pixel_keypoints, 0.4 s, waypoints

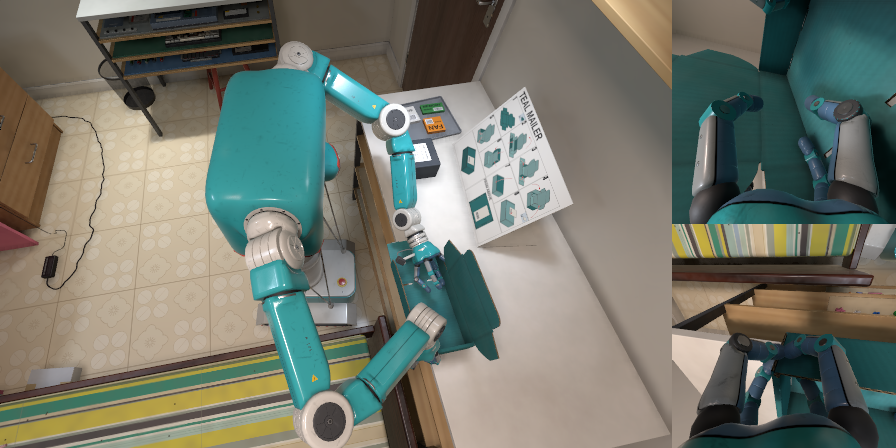R 224 350 911, 13 62 77, 58 -68 45, 5, tips 0 -7 113, 8 0 113, 0 12 113, -15 0 118. L 304 173 995, 41 89 -21, -82 46 35, 63, tips 0 38 123, 38 0 123, 0 -38 123, -34 0 123. Base. Camera 1014, -1 -46 -89

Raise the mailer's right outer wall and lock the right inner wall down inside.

R587675505581700510583692506t500505496i485500490m500481490r525500480 L582533517590594514613579519t500500499i500500500m500503500r467500494 B500500500
